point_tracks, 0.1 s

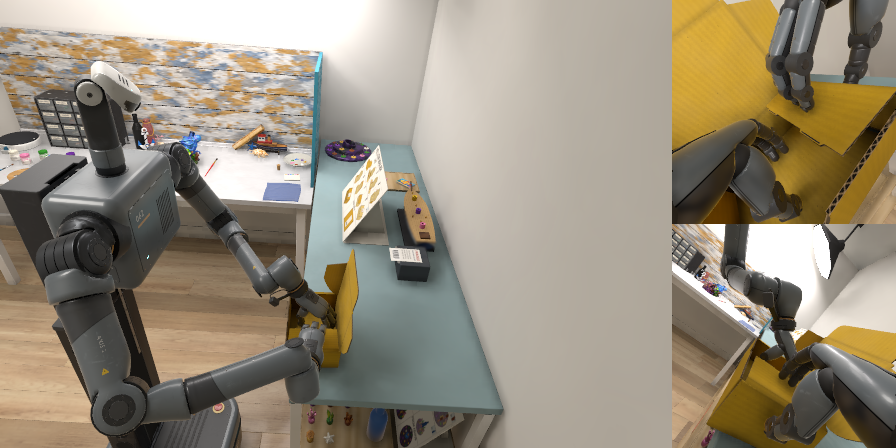R -75 340 1100, 1 43 90, 14 -89 43, 54, tips 17 11 123, 27 82 124, 6 82 124, -16 82 121. L -67 325 1225, -6 83 55, -96 -19 18, 58, tips 15 -11 123, 27 -85 125, 6 -84 124, -16 -87 121. Base. Camera 1838, 7 -83 -56
0: (304.3, 338.1, 0.992)
1: (305.6, 359.3, 1.085)
2: (310.0, 332.1, 1.116)
3: (0.017, 0.011, 0.123)
4: (0.027, 0.082, 0.124)
5: (0.006, 0.082, 0.124)
6: (-0.016, 0.082, 0.121)
10: (314.7, 300.0, 1.159)
11: (301.4, 325.0, 1.233)
12: (325.4, 331.1, 1.218)
13: (0.015, -0.011, 0.123)
14: (0.027, -0.085, 0.125)
15: (0.006, -0.084, 0.124)
16: (-0.016, -0.087, 0.121)
base: (0.000, 0.000, 0.000)

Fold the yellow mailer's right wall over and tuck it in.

0: (308.2, 333.7, 1.007)
1: (307.4, 361.2, 1.086)
2: (310.8, 334.8, 1.127)
4: (0.027, 0.081, 0.124)
10: (314.1, 302.2, 1.167)
11: (300.2, 326.8, 1.240)
12: (325.1, 333.1, 1.226)
13: (0.016, -0.008, 0.123)
15: (0.006, -0.086, 0.125)
